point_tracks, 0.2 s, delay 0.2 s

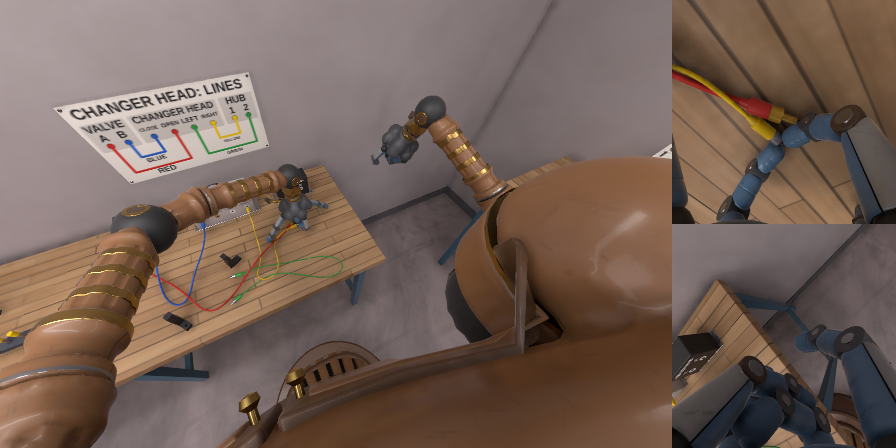R 190 -256 886, -24 18 95, 36 93 -9, 0, tips 0 28 137, 30 0 179, 0 -23 92, -29 0 179. L -161 1 992, 0 58 81, -61 -64 46, 5, tips 0 12 163, 146 0 157, 0 -13 163, -146 0 157. Base. Camera 809, 0 -58 -81
0: (398.7, 142.4, 0.772)
1: (382.2, 156.1, 0.887)
2: (384.1, 160.7, 0.885)
3: (0.000, 0.028, 0.137)
4: (0.030, 0.000, 0.179)
5: (0.000, -0.023, 0.092)
6: (-0.029, 0.000, 0.179)
10: (294.7, 205.8, 0.894)
11: (297.2, 221.4, 0.998)
12: (300.3, 225.1, 0.986)
13: (0.000, 0.012, 0.163)
14: (0.146, 0.000, 0.157)
15: (0.000, -0.013, 0.163)
16: (-0.146, 0.000, 0.157)
base: (0.000, 0.000, 0.000)

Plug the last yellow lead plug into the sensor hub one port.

3: (0.000, 0.034, 0.122)
5: (0.000, -0.022, 0.103)
10: (294.1, 202.8, 0.880)
11: (297.0, 219.3, 0.983)
12: (299.4, 222.2, 0.973)
13: (0.000, 0.005, 0.160)
14: (0.141, 0.000, 0.161)
15: (0.000, -0.004, 0.158)
16: (-0.143, 0.000, 0.160)
